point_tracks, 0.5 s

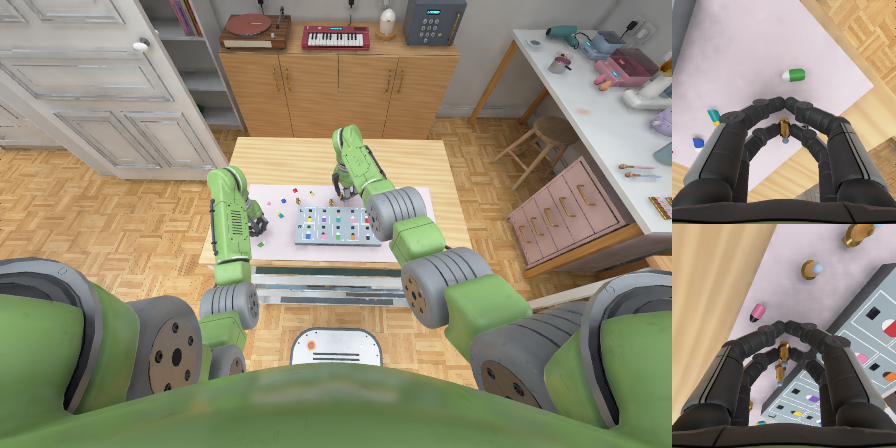R 36 -115 905, 0 48 88, 52 75 -41, 0, tips 18 -5 147, 18 8 146, -18 12 147, -18 -12 147. L -278 17 831, -1 48 88, -81 51 -29, 0, tips 18 7 146, 18 -6 146, -18 -11 147, -18 13 147. Base. Camera 782, 0 -48 -88
0: (345.5, 171.4, 0.799)
1: (343.0, 190.9, 0.909)
2: (345.8, 194.5, 0.900)
3: (0.018, -0.005, 0.147)
4: (0.018, 0.008, 0.146)
5: (-0.018, 0.012, 0.147)
6: (-0.018, -0.012, 0.147)
10: (243.5, 209.6, 0.726)
11: (252.2, 229.5, 0.828)
12: (257.5, 226.5, 0.834)
13: (0.018, 0.007, 0.146)
14: (0.018, -0.006, 0.146)
15: (-0.018, -0.011, 0.147)
16: (-0.018, 0.013, 0.147)
base: (0.000, 0.000, 0.000)

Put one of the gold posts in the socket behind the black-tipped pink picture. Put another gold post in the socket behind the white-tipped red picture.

0: (345.7, 168.2, 0.785)
1: (343.1, 188.3, 0.894)
2: (346.0, 192.0, 0.886)
3: (0.018, -0.001, 0.145)
4: (0.018, 0.004, 0.144)
5: (-0.018, 0.004, 0.144)
6: (-0.018, -0.004, 0.144)
10: (241.5, 206.7, 0.711)
11: (250.7, 227.3, 0.814)
12: (256.0, 224.3, 0.819)
13: (0.018, 0.004, 0.145)
14: (0.018, -0.003, 0.144)
15: (-0.018, -0.004, 0.144)
16: (-0.018, 0.006, 0.145)
